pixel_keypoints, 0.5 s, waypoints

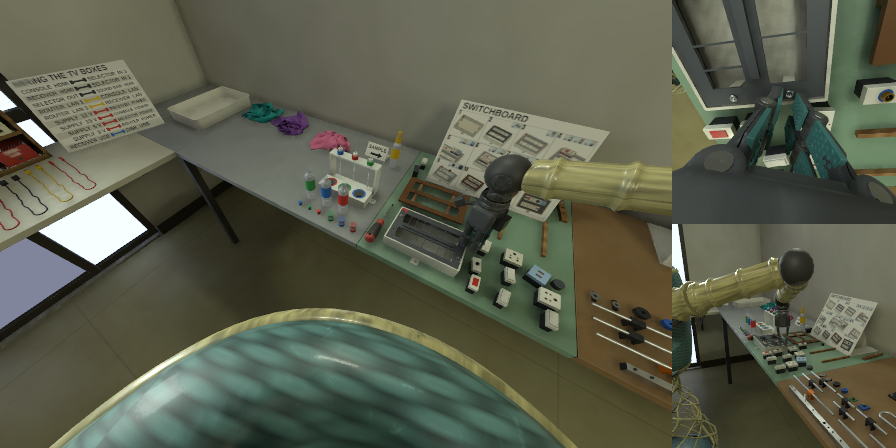R 399 55 658, 8 71 70, 82 -44 36, 15. Base. Camera 602, 0 -63 -77

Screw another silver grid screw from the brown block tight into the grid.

R650481500631528504635524496 B500500500
